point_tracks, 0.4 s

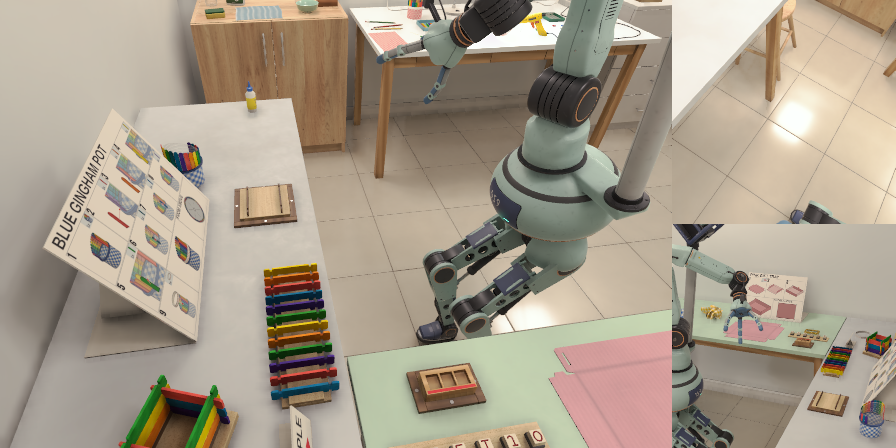R 172 -356 962, -46 9 88, 89 1 46, 142, tips 0 -82 147, 71 41 147, -71 41 147. Base. Camera 674, 1 -75 -66
0: (448.8, 39.8, 0.856)
1: (381.5, 58.0, 0.925)
2: (439.6, 70.8, 1.000)
3: (0.000, -0.082, 0.147)
4: (0.071, 0.041, 0.147)
5: (-0.071, 0.041, 0.147)
base: (0.000, 0.000, 0.000)

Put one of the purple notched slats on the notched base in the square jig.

0: (448.0, 40.3, 0.855)
1: (380.7, 58.5, 0.924)
2: (439.0, 71.1, 0.999)
base: (0.105, 0.041, 0.001)
